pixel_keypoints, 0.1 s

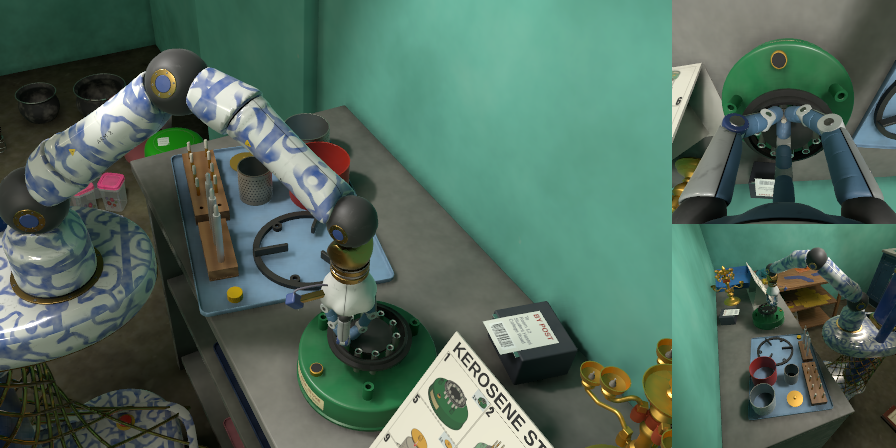R 18 183 1159, -2 74 67, 17 -66 74, 3, tips 0 -10 146, 9 5 146, -8 4 146. Base. Camera 1052, 4 -74 -68

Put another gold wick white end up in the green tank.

R512589500508671498511652502t500499499i501500500m499500500 B500500500
